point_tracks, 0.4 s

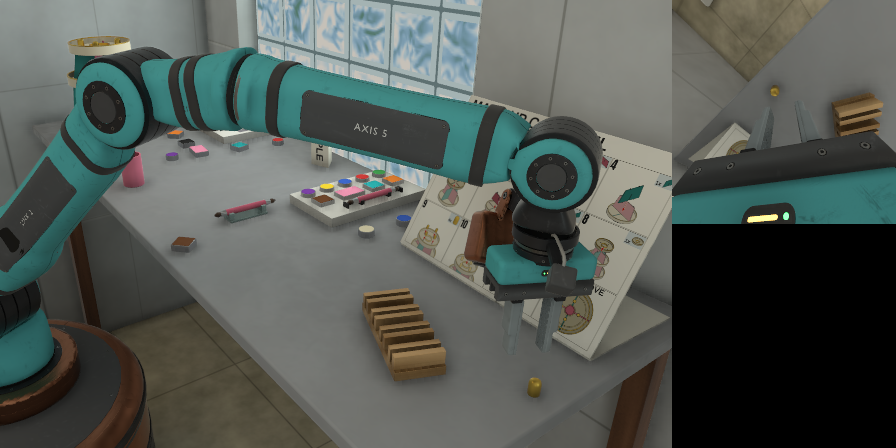R 227 139 748, -1 90 43, -99 5 -13, 31. Base. Camera 516, 0 -90 -43
0: (541.1, 250.6, 0.696)
1: (546.3, 338.3, 0.751)
2: (505.5, 341.5, 0.744)
base: (0.000, 0.000, 0.000)

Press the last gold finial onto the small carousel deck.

0: (554.7, 266.9, 0.690)
1: (559.5, 354.5, 0.744)
2: (518.4, 358.0, 0.737)
